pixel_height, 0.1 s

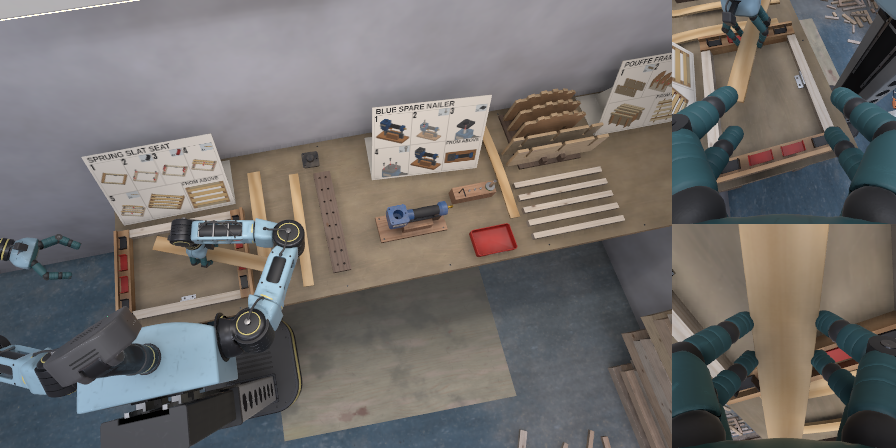R -428 1294 333, 2 100 -1, 19 0 98, 44, tips 19 -29 130, 19 30 131, -19 30 131, -19 -29 131. L -754 1099 260, 81 58 -6, -7 0 -100, 70, tips 19 43 131, 19 -43 131, -19 -44 131, -19 44 131. Base. Camera 1400, 1 95 32, 100 -1 0

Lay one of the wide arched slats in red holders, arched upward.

R190260102500480500485t500519495i500468488m500468488r500531489 L070259300500500500501t500500500i500500500m500500500r500500500 B500500500
